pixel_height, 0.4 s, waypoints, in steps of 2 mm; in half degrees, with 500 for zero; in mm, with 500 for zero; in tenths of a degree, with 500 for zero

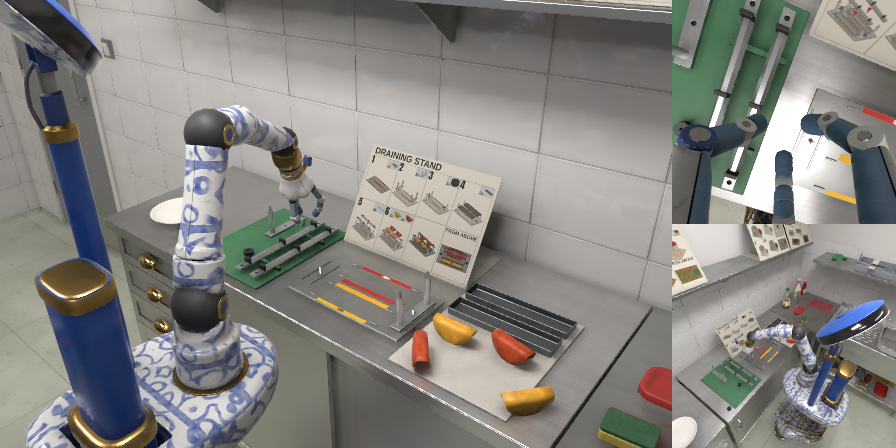R -113 759 1479, 15 95 29, 64 13 -76, 36, tips 0 -26 147, 22 13 147, -23 13 147. Base. Camera 1816, -2 47 88, 100 4 0

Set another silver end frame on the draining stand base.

R274198523502484499501t500500500i500500499m500500500
